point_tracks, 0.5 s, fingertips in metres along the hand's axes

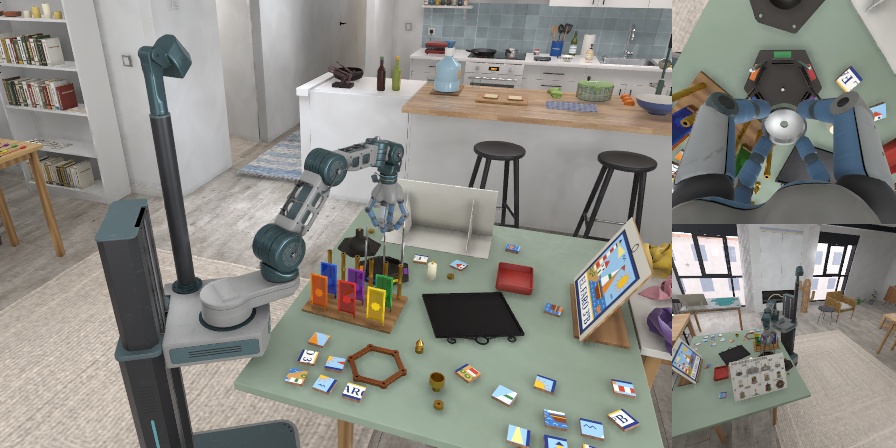R 175 -1 1766, 0 89 46, 93 16 -32, 52, tips 0 -35 157, 36 0 156, 0 36 157, -36 0 157. Base. Camera 1801, 0 -89 -45
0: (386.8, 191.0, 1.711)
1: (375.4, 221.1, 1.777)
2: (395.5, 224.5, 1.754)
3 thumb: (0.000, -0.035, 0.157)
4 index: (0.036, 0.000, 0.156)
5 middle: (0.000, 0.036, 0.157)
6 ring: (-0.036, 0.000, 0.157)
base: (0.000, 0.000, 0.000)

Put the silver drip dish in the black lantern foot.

0: (384.8, 215.5, 1.753)
1: (375.7, 244.5, 1.817)
2: (391.3, 247.3, 1.799)
3 thumb: (0.000, -0.027, 0.154)
4 index: (0.022, -0.002, 0.152)
5 middle: (-0.002, 0.024, 0.153)
6 ring: (-0.022, -0.002, 0.153)
